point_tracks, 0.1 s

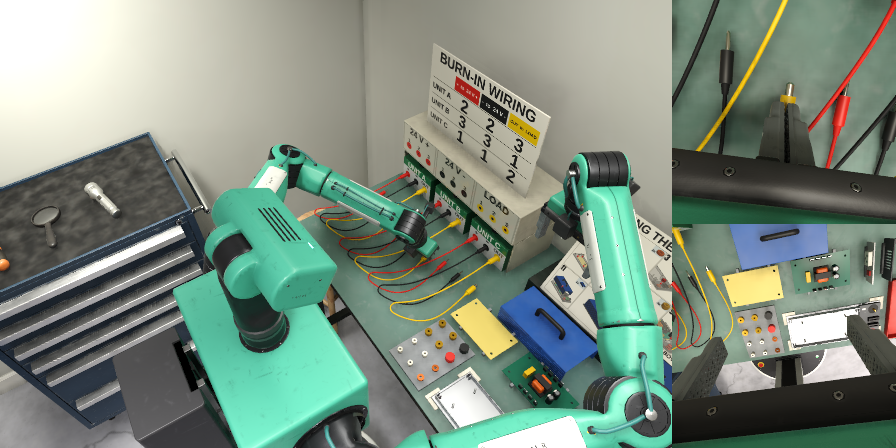R 450 54 966, 7 66 74, 50 62 -60, 110. L 266 86 1471, 35 38 85, 69 51 -51, 2. Base. Camera 2004, -7 -66 -75
0: (581.7, 208.5, 0.876)
1: (538.5, 229.5, 1.005)
2: (590.0, 272.7, 0.926)
10: (415.2, 237.3, 1.368)
11: (426.4, 253.6, 1.466)
12: (420.7, 249.7, 1.477)
base: (0.000, 0.000, 0.000)

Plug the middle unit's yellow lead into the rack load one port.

0: (581.7, 208.6, 0.876)
1: (538.5, 229.5, 1.004)
2: (590.0, 272.8, 0.926)
10: (415.7, 237.7, 1.367)
11: (430.4, 256.1, 1.457)
12: (418.2, 247.9, 1.481)
